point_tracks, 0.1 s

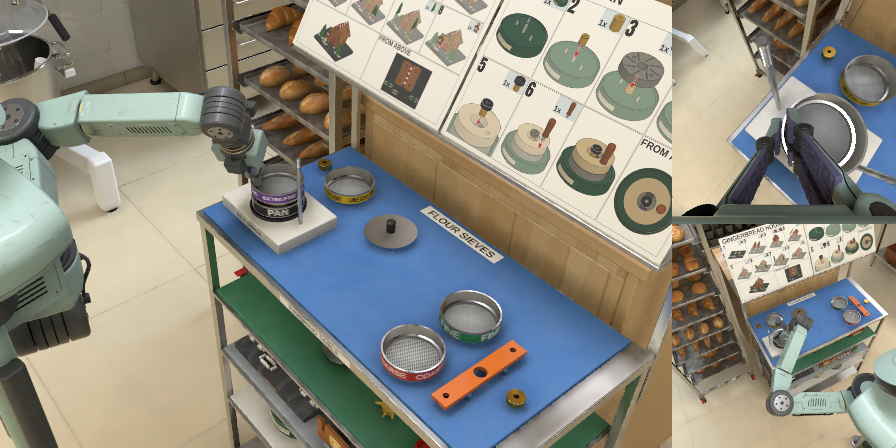R -158 -100 1487, 10 32 94, 97 16 -16, 5. Camera 962, 0 -78 -63
0: (239.0, 144.8, 1.374)
1: (246.1, 169.7, 1.489)
2: (258.8, 171.7, 1.485)

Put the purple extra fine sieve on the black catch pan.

0: (238.7, 149.4, 1.380)
1: (247.3, 174.2, 1.495)
2: (257.2, 175.8, 1.492)
